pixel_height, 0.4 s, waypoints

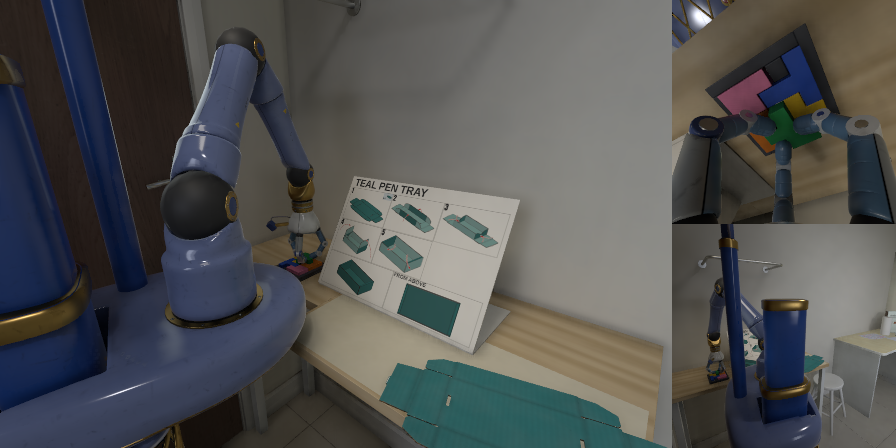R -101 411 916, 0 100 0, 23 0 97, 21, tips 0 -18 132, 18 9 133, -15 8 133. Base. Camera 439, -1 32 95, 100 3 0

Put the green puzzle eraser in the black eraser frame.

R305261020500499500485t500503498i495498498m506497496 B500500500
